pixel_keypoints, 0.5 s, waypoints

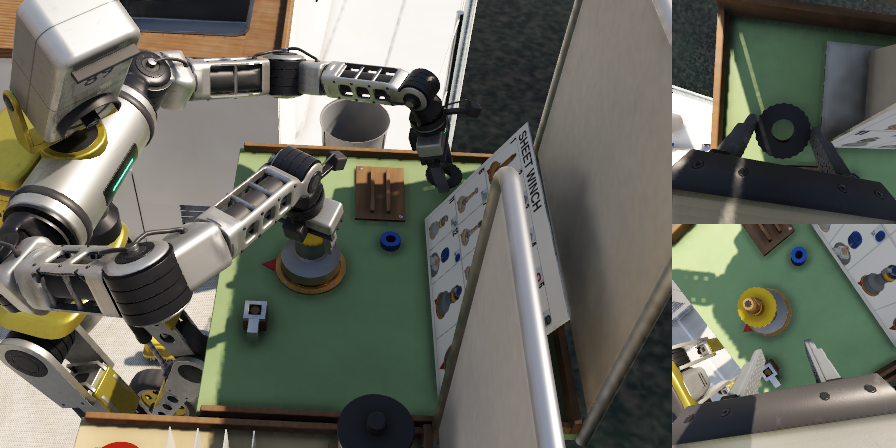R -40 25 1330, 8 47 88, 90 34 -26, 56. L 217 -103 1615, 31 68 67, -18 73 -66, 73. Base. Camera 1184, 3 -67 -74

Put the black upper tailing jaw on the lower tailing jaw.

R470536445452584444498603448 L539340436561428446552383444 B500500500
